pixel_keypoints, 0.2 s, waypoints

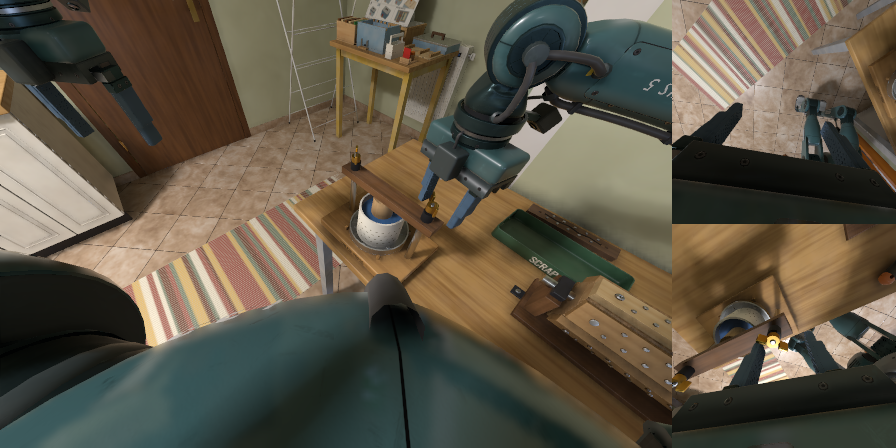R 167 -29 359, -1 63 78, 45 69 -56, 56. L -328 -138 332, 0 62 79, 98 15 -12, 110. Base. Camera 477, 0 -62 -79

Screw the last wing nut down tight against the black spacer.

R657365512599448507635491511 L193201501 B500500500
